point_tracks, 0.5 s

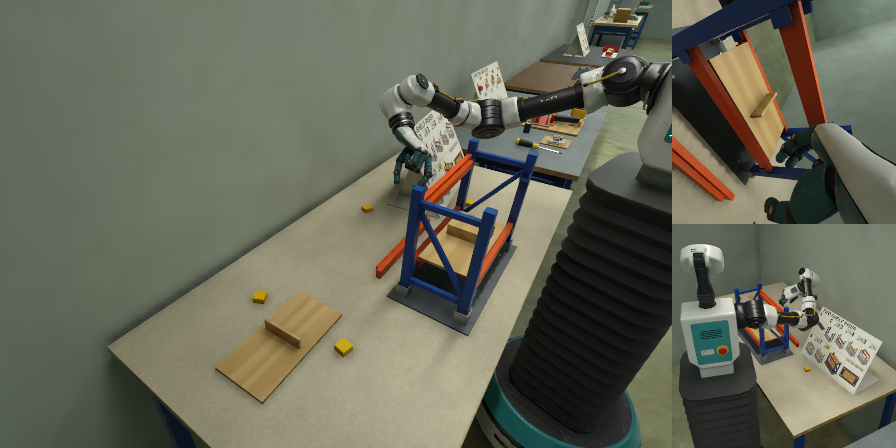R 189 -111 994, -33 94 7, 81 32 -50, 42, tips 15 18 124, 24 75 125, 6 75 125, -10 40 66, -22 39 59. Base. Camera 679, 0 -83 -56
0: (422.0, 137.6, 0.986)
1: (396.0, 178.1, 1.009)
2: (417.1, 184.2, 0.979)
3: (0.015, 0.018, 0.124)
4: (0.024, 0.075, 0.125)
5: (0.006, 0.075, 0.125)
6: (-0.010, 0.040, 0.066)
7: (-0.022, 0.039, 0.059)
base: (0.000, 0.000, 0.000)

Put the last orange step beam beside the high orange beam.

0: (419.5, 181.3, 1.055)
1: (395.0, 218.1, 1.079)
2: (414.8, 225.1, 1.049)
7: (-0.021, 0.039, 0.059)
